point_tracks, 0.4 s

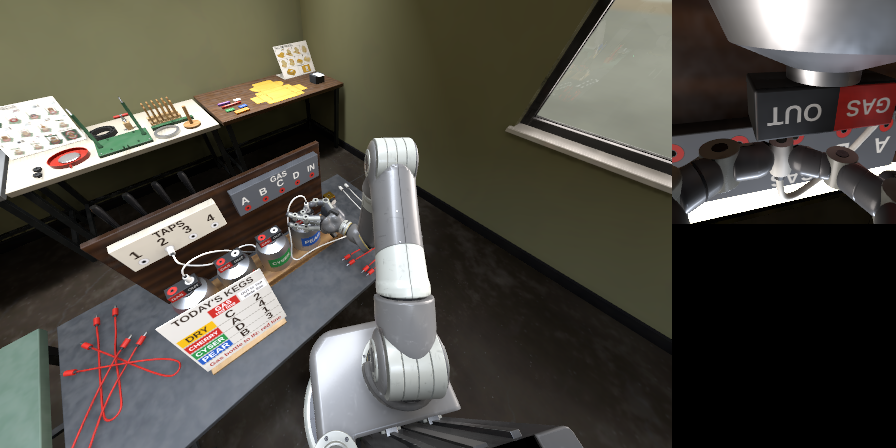R -121 -72 917, -84 -46 29, -54 63 -56, 9, tips 0 -19 158, 30 94 177, 0 13 161, -30 93 177. Base. Camera 1668, 0 -64 -77
0: (329.8, 218.8, 0.882)
1: (307.6, 203.4, 0.925)
2: (303.2, 207.6, 0.909)
3: (0.000, -0.019, 0.158)
4: (0.030, 0.094, 0.177)
5: (0.000, 0.013, 0.161)
6: (-0.030, 0.093, 0.177)
base: (0.000, 0.000, 0.000)

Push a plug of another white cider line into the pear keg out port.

0: (329.9, 220.4, 0.889)
1: (307.2, 205.7, 0.930)
2: (304.2, 208.6, 0.918)
3: (0.000, -0.010, 0.153)
4: (0.030, 0.094, 0.176)
5: (0.000, -0.001, 0.152)
6: (-0.030, 0.094, 0.177)
